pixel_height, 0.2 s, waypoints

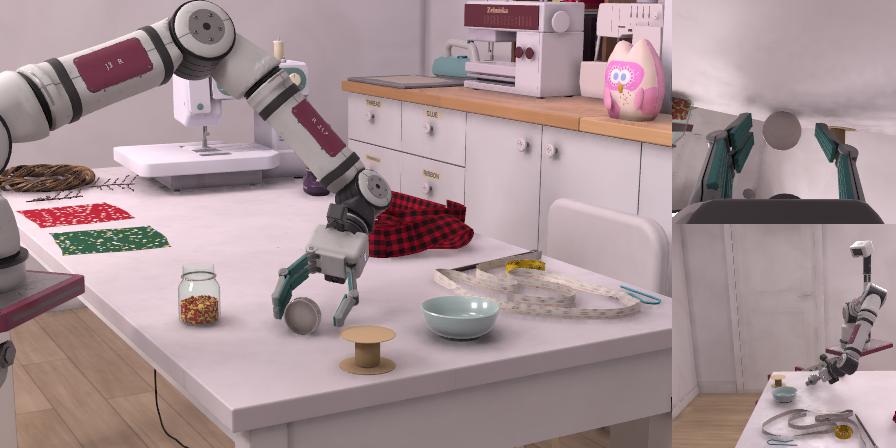R -37 442 1512, -32 49 -81, 95 14 -30, 78. Camera 472, 0 21 98, 100 0 0

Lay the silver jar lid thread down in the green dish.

R307308029500500499483
